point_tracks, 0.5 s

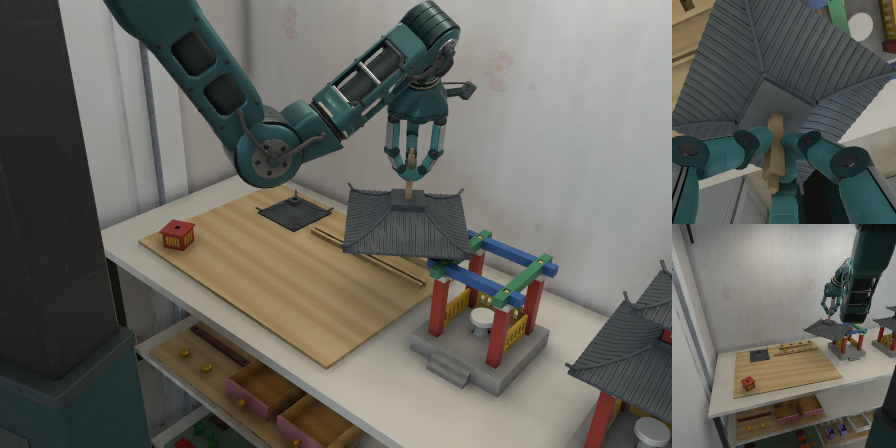R 119 -85 1028, -3 87 50, -6 50 -87, 3, tips 0 -18 152, 5 3 153, -5 3 153. Base. Camera 732, 2 -87 -50
0: (417.2, 96.3, 0.968)
1: (410.0, 166.1, 1.038)
2: (410.6, 172.3, 1.018)
3: (0.000, -0.018, 0.152)
4: (0.005, 0.003, 0.153)
5: (-0.005, 0.003, 0.153)
base: (0.000, 0.000, 0.000)

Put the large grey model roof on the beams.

0: (471.6, 100.0, 0.925)
1: (465.1, 170.9, 1.001)
2: (458.1, 181.0, 0.969)
3: (0.000, 0.002, 0.141)
4: (-0.024, -0.014, 0.129)
5: (0.022, -0.013, 0.130)
